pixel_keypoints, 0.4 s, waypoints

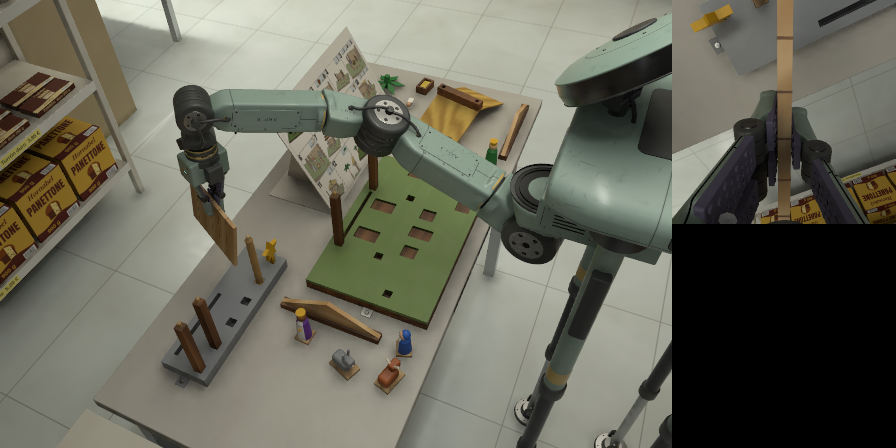R -260 -38 1296, -1 68 73, -77 46 -44, 7. Base. Camera 1142, -7 -67 -74

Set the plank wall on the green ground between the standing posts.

R395381523406437525402447525 B500500500
